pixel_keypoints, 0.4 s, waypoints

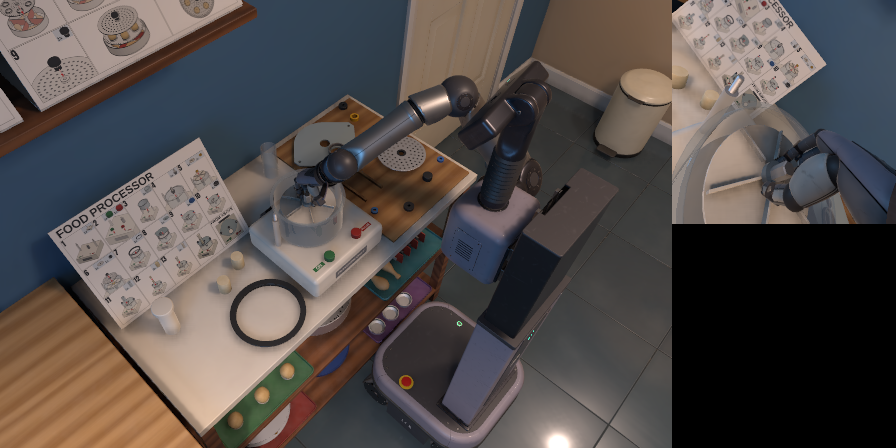R -73 -62 1412, -2 63 78, -80 -47 36, 15, tips 12 20 104, 12 57 105, 5 38 53, -8 37 46. Base. Camera 1257, 0 -61 -80

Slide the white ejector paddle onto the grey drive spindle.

R469414503474467505467461501t502519495i503480494m500500500r500500500
